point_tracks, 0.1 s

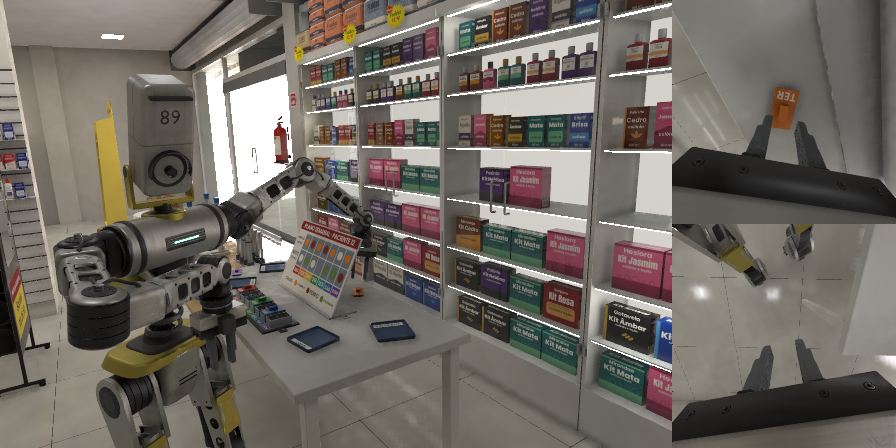R -249 301 1013, 5 98 20, 72 -18 67, 32. L 82 185 1649, -7 99 12, -100 -8 4, 32. Base. Camera 589, -5 -98 -20
0: (216.7, 308.0, 0.988)
1: (211.6, 363.5, 0.995)
2: (232.4, 354.7, 1.030)
10: (360.5, 241.5, 1.634)
11: (350.7, 273.7, 1.650)
12: (365.1, 274.9, 1.648)
base: (0.000, 0.000, 0.000)

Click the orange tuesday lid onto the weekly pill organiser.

10: (360.1, 244.6, 1.635)
11: (350.3, 276.8, 1.651)
12: (364.7, 277.9, 1.649)
